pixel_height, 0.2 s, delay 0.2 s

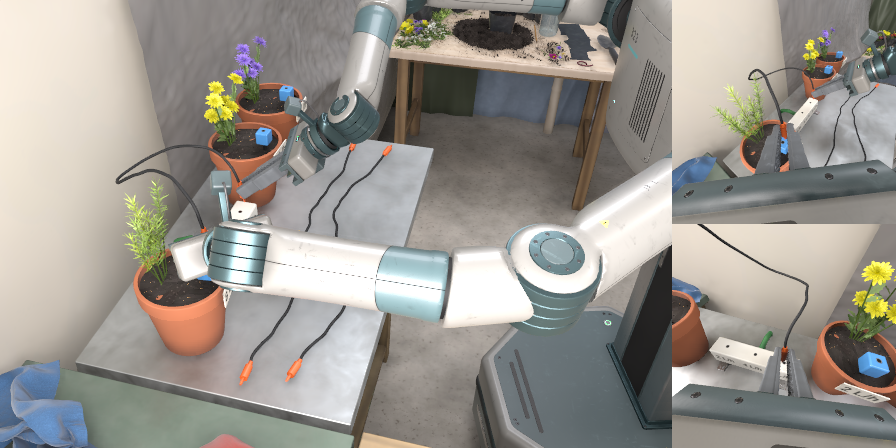R -180 759 1037, -78 62 8, 11 0 99, 11. L -201 655 769, -34 55 76, 90 -4 43, 11. Base. Camera 879, -1 63 77, 100 1 0

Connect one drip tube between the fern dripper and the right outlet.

R243194103501503511489 L205244211505498507489 B500500500
